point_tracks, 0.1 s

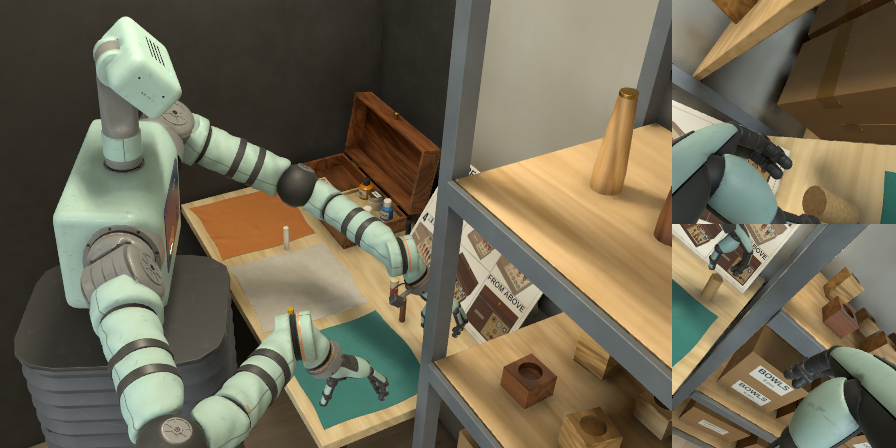R 28 298 1319, -1 81 59, 97 -13 19, 81, tips 13 -10 103, 18 89 104, 3 90 105. L 220 222 1600, -1 81 59, -99 -9 11, 46, tips 13 -10 104, 18 -69 105, 3 -69 105. Base. Camera 1218, 0 -81 -59
0: (352.6, 345.9, 1.249)
1: (322.8, 400.5, 1.310)
2: (379.3, 390.3, 1.329)
3: (0.013, -0.010, 0.103)
4: (0.018, 0.089, 0.104)
5: (0.003, 0.090, 0.105)
10: (445.6, 285.4, 1.529)
11: (424.3, 327.1, 1.604)
12: (455.9, 330.6, 1.596)
13: (0.013, -0.010, 0.104)
14: (0.018, -0.069, 0.105)
15: (0.003, -0.069, 0.105)
base: (0.000, 0.000, 0.000)

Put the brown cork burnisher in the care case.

0: (352.5, 345.5, 1.249)
1: (322.8, 400.1, 1.310)
2: (379.2, 389.9, 1.329)
10: (444.3, 295.1, 1.544)
11: (423.5, 336.2, 1.619)
12: (454.8, 339.5, 1.611)
14: (0.017, -0.068, 0.105)
15: (0.004, -0.069, 0.105)
base: (0.000, 0.000, -0.001)
